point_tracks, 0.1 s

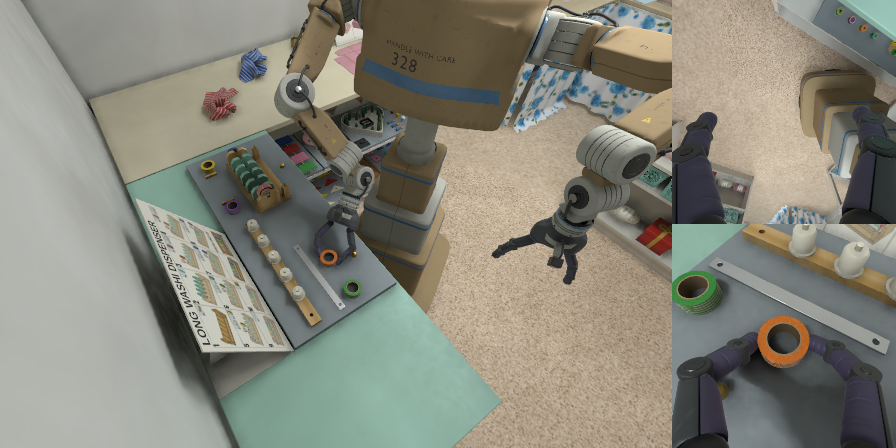R -18 90 990, -34 94 9, -90 -35 26, 42, tips 0 -30 146, 0 28 146. L 428 91 770, 0 61 80, -90 -35 26, 126, tips 0 75 146, 0 -74 147. Base. Camera 1675, 0 -61 -80
0: (343.1, 215.1, 0.979)
1: (338.4, 259.4, 0.982)
2: (318.7, 251.2, 0.998)
3: (0.000, -0.030, 0.146)
4: (0.000, 0.028, 0.146)
10: (559.2, 232.9, 0.674)
11: (497.1, 252.5, 0.789)
12: (567.2, 278.1, 0.750)
13: (0.000, 0.075, 0.146)
14: (0.000, -0.074, 0.147)
base: (0.000, 0.000, 0.000)

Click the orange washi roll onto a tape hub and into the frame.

0: (342.9, 213.4, 0.973)
1: (335.8, 257.1, 0.977)
2: (320.8, 250.8, 0.990)
3: (0.000, -0.012, 0.141)
4: (0.000, 0.004, 0.138)
10: (559.0, 232.7, 0.674)
11: (497.0, 252.4, 0.789)
12: (567.1, 278.0, 0.750)
